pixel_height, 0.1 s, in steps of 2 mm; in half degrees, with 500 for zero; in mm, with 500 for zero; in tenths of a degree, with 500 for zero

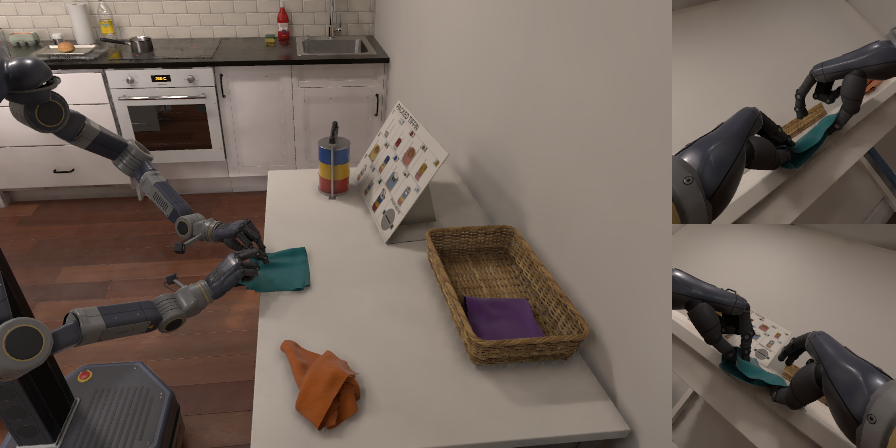R -191 736 899, 72 47 51, 38 -88 27, 41, tips 15 19 124, 24 75 125, 6 75 125, -10 40 66, -21 39 60. L -203 748 976, 77 53 -37, -48 85 23, 0, tips 15 -40 125, 24 -50 126, 4 -50 126, -10 -43 56, -22 -42 51. Base. Camera 1604, 0 55 83, 100 0 0

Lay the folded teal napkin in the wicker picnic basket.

R258268436498501502495t500503500i500498500m500499500r500500500l500500499 L257254428500500500501t503476490i496512495m501510494r500500500l501500500 B500500500
